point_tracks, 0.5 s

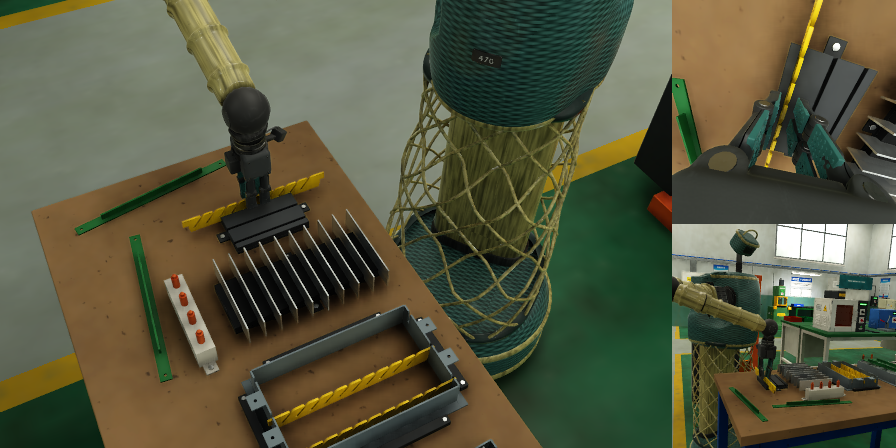R -168 -64 1525, -2 62 78, 44 71 -55, 20. Base. Camera 1166, 0 -65 -76
0: (249.6, 152.0, 1.431)
1: (250.2, 185.7, 1.536)
2: (257.6, 199.1, 1.514)
base: (0.000, 0.000, 0.000)

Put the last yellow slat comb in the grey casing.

0: (249.7, 150.7, 1.428)
1: (252.1, 187.9, 1.528)
2: (255.7, 194.5, 1.517)
